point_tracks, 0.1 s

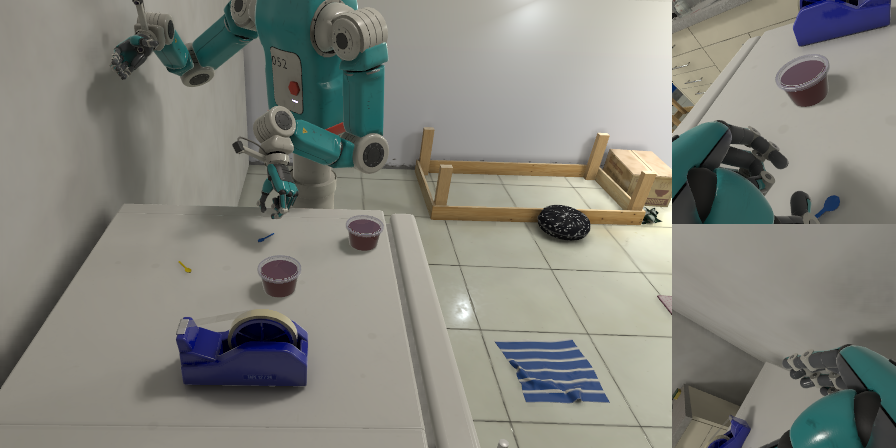R -353 -298 915, 53 40 -75, -79 56 -26, 63, tips 10 -8 81, 14 69 82, 3 70 83, -8 70 80, -19 69 68. L -120 -15 910, -39 90 19, -68 -43 60, 10, tips 11 -17 72, 11 -45 73, 4 -29 49, -7 -27 44, -14 -26 39. Camera 1371, 4 -85 -53
0: (118.8, 42.9, 1.004)
1: (154.7, 41.8, 0.925)
2: (112.4, 64.4, 0.904)
3: (0.010, -0.008, 0.081)
4: (0.014, 0.069, 0.082)
5: (0.003, 0.070, 0.083)
6: (-0.008, 0.070, 0.080)
7: (-0.019, 0.069, 0.068)
10: (292.1, 150.8, 0.886)
11: (261.0, 211.0, 0.919)
12: (271.3, 218.2, 0.901)
13: (0.011, -0.017, 0.072)
14: (0.011, -0.045, 0.073)
15: (0.004, -0.029, 0.049)
16: (-0.007, -0.027, 0.044)
17: (-0.014, -0.026, 0.039)

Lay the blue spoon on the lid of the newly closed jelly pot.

0: (118.5, 43.0, 1.004)
1: (154.4, 41.9, 0.925)
2: (112.0, 64.4, 0.904)
10: (290.5, 155.7, 0.891)
11: (259.8, 215.5, 0.924)
12: (270.4, 222.8, 0.905)
13: (0.011, -0.016, 0.073)
